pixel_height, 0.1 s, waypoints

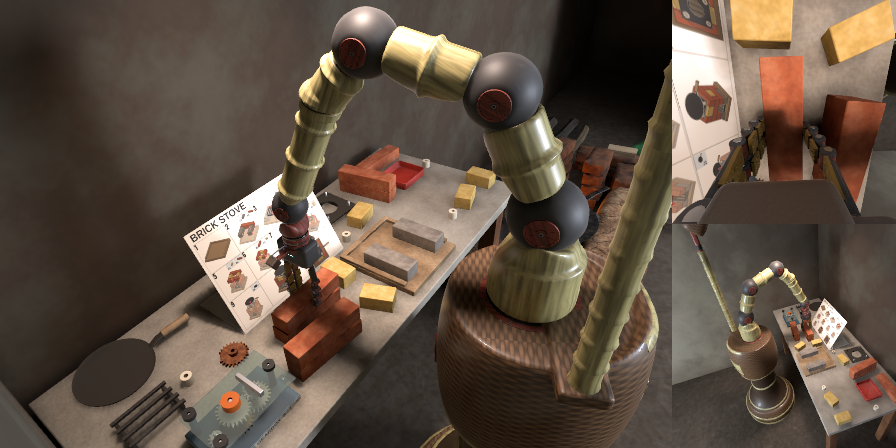R -151 862 878, 1 100 0, 79 0 -61, 54. Base. Camera 949, -5 59 80, 100 9 0

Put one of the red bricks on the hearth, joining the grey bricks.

R315271122500500500486 B499500500
